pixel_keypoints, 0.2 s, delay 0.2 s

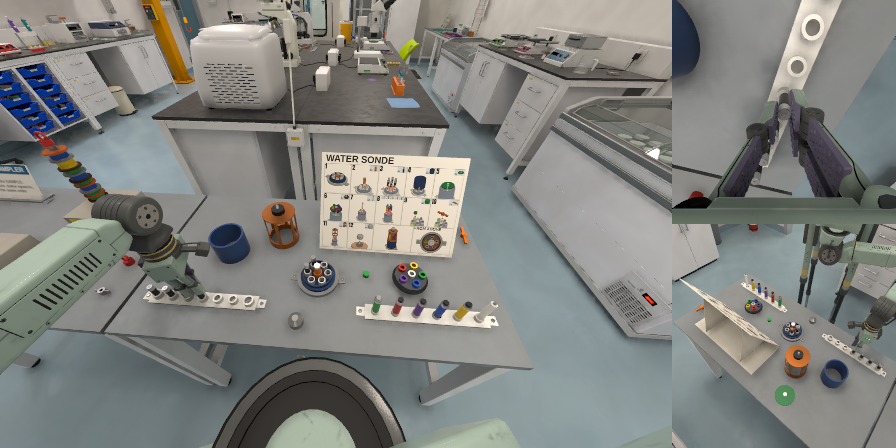R -356 156 562, 0 70 71, 27 69 -68, 12. Base. Camera 580, 0 -71 -71

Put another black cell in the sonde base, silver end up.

R346529455370571454370582468 B500500500
